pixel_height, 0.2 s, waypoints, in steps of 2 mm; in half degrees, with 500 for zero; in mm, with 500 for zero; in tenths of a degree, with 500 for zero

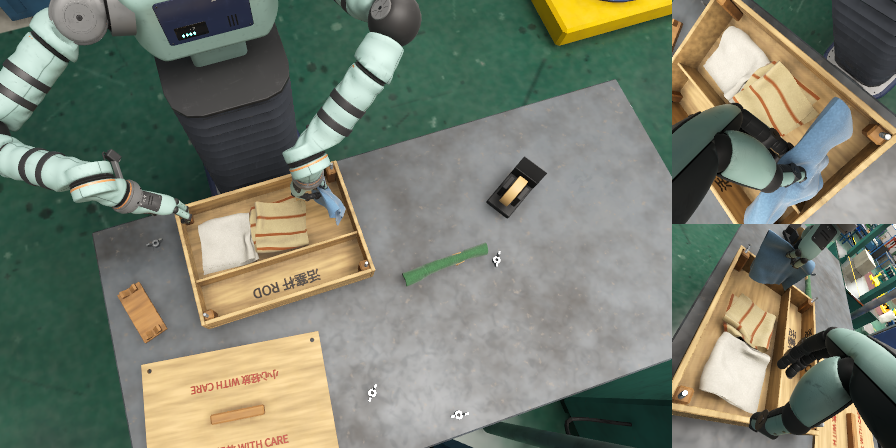R -346 1028 355, -9 100 0, 99 9 -11, 50, tips 13 8 105, 17 71 105, 4 70 105. L -26 1069 432, 56 81 18, 77 -59 25, 0, tips 13 -29 105, 18 -42 105, 1 -41 107. Base. Camera 2091, 1 95 31, 100 -1 0

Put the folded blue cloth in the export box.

R168213531500500500501t500499500i500501500m500500500 L321192496501499497501t502477490i497514493m503510495 B500500500
